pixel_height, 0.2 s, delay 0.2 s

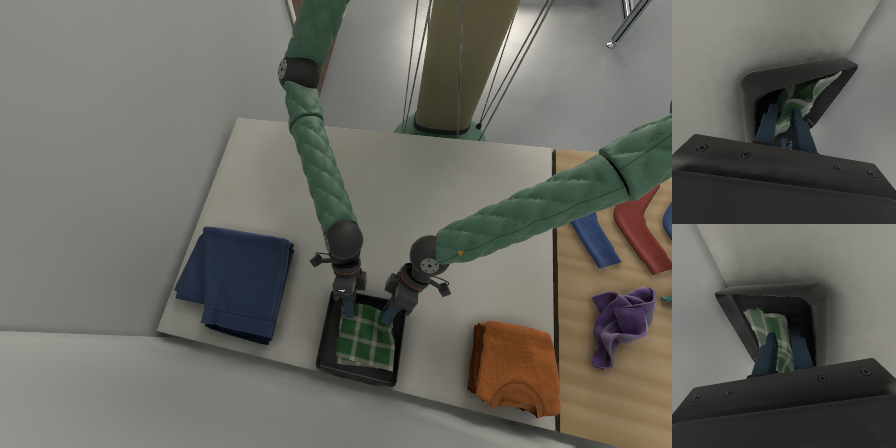R -71 844 87, 0 75 -67, 16 66 74, 20. L 21 840 73, -47 71 -53, -16 -66 -74, 20. Base. Camera 881, -12 93 36, 99 13 0

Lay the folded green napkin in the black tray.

R349302054500500500503 L390309058500500500503 B500500500
